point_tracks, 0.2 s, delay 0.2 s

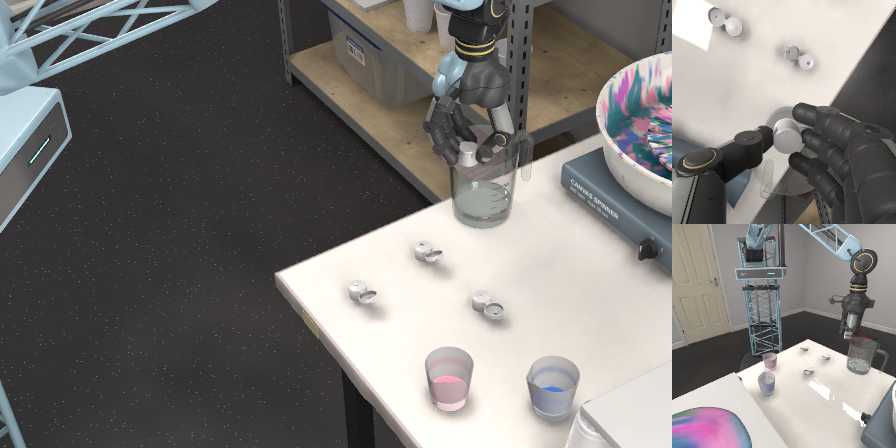R 215 -122 1739, 5 77 64, -82 -34 46, 25, tips 0 -22 175, 30 17 177, 0 27 179, -30 17 177. Camera 1232, -6 -76 -65
0: (472.6, 82.8, 1.662)
1: (482.7, 151.0, 1.728)
2: (457.8, 142.4, 1.749)
3: (0.000, -0.022, 0.175)
4: (0.030, 0.017, 0.177)
5: (0.000, 0.027, 0.179)
6: (-0.030, 0.017, 0.177)

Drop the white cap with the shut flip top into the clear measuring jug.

0: (487.6, 72.2, 1.710)
1: (493.2, 137.5, 1.780)
2: (476.9, 132.1, 1.794)
3: (0.000, -0.014, 0.172)
4: (0.030, 0.018, 0.177)
5: (0.000, 0.015, 0.176)
6: (-0.030, 0.018, 0.177)
